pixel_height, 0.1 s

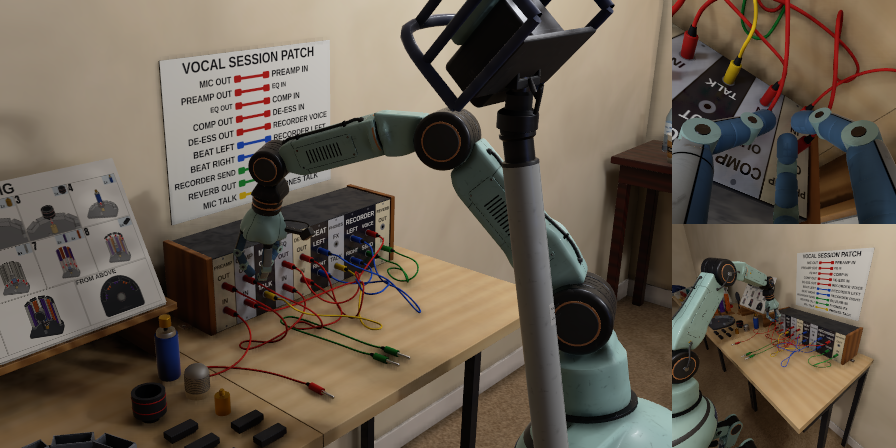R -163 645 1521, -16 97 17, -64 3 -77, 14, tips 0 -16 145, 12 8 145, -10 9 145. Base. Camera 782, 0 33 94, 100 0 0

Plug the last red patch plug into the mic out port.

R263272146486537494508t500498501i504501501m494501502
